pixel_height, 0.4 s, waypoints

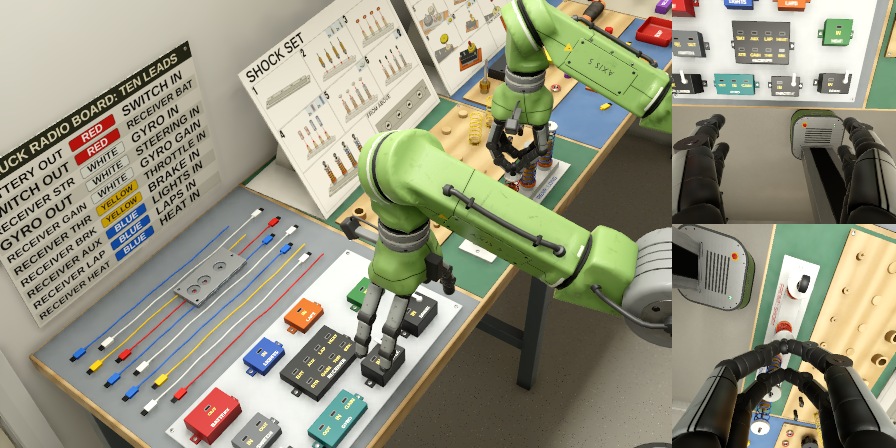R 235 799 972, 0 100 0, -94 0 35, 1, tips 18 -8 146, 18 9 147, -18 5 145, -18 -4 145. L 28 758 615, 0 100 0, 61 0 79, 126, tips 18 74 147, 18 -74 147, -18 -74 147, -18 74 147. Base. Camera 910, -6 69 72, 100 8 0

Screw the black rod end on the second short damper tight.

R523162110500603500499t500522488i500467481m500472482r500527482 L406316152 B500500500
